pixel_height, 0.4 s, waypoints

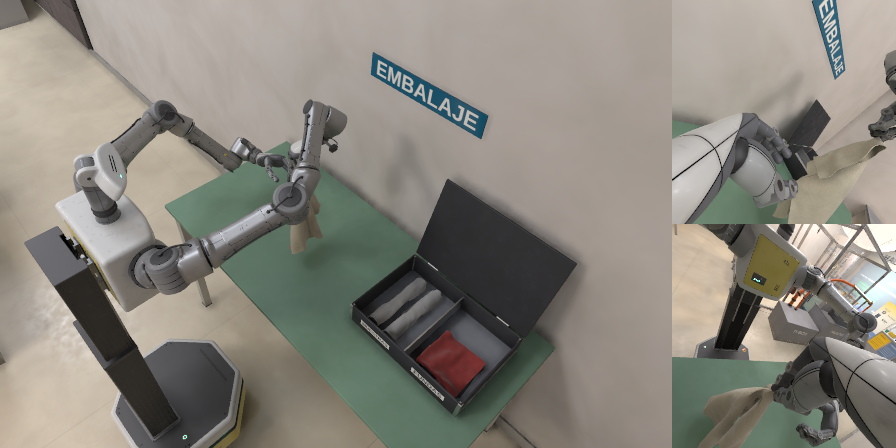R -95 1170 1285, 0 100 -1, -100 0 -9, 0, tips 18 47 134, 26 55 136, 7 48 134, -11 51 131. L -181 1326 1430, 37 17 -91, -93 0 -37, 32, tips 15 -28 134, 25 -76 135, 7 -76 135, -11 -76 131. Base. Camera 1603, 2 75 67, 100 -2 0

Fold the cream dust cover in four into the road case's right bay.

R301172433500521499500t503525488i494481492m499494497r500501500 L282177279500496500501t500502500i500500500m500500500r500500500 B500500500
